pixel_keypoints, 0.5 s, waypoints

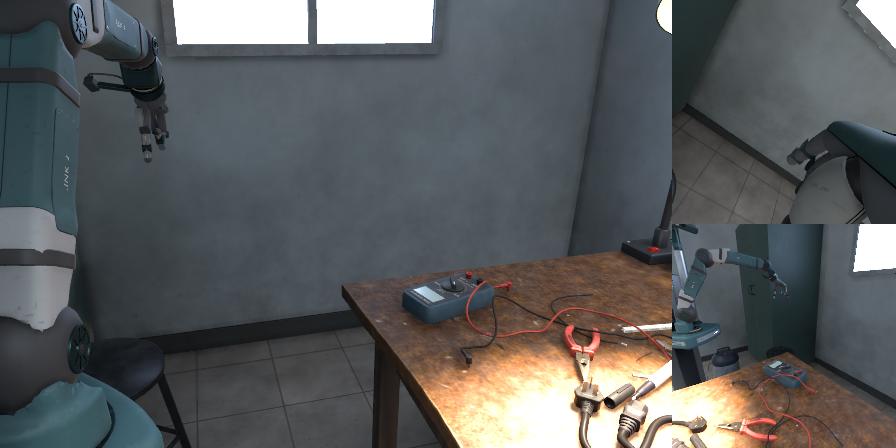R -375 -152 1064, 0 94 34, -8 -34 94, 71, tips 15 -12 123, 16 105 124, 6 44 79. Camera 485, 0 -94 -35

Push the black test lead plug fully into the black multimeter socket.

R324307486326403497335392477t500518502i499482502m500500495
